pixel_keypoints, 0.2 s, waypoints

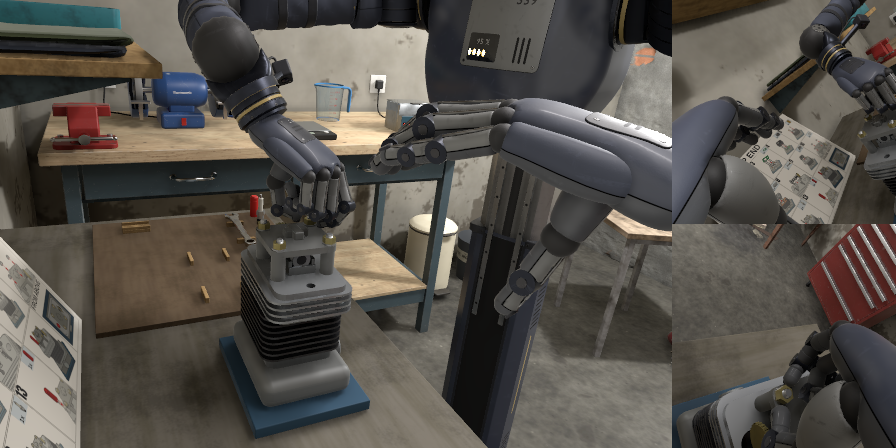R -34 4 620, -7 93 37, 92 20 -33, 9, tips 17 29 106, 18 64 108, 6 43 74, -10 40 66, -22 39 59. L 81 1 343, -57 53 63, 55 81 -18, 96, tips 15 12 123, 21 -106 124, 4 -107 125, -13 -107 121, -28 -103 103. Base. Camera 1286, 7 -93 -36

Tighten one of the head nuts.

R476357500462501499480506502t501504500i501495500m500500500r500500500l500500499 L781321502t500499501i500500500m500501500l500498500 B500500500
